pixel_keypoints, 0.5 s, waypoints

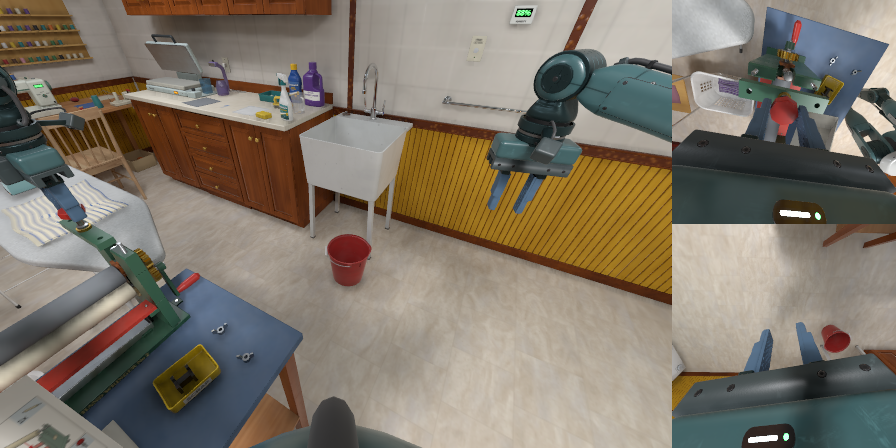R 316 -38 486, -1 79 62, -97 -17 20, 34. L -482 -25 475, 0 78 63, 87 31 -38, 36. Base. Camera 624, 0 -79 -62

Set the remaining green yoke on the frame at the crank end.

R699374499 L193381515244477529238473501
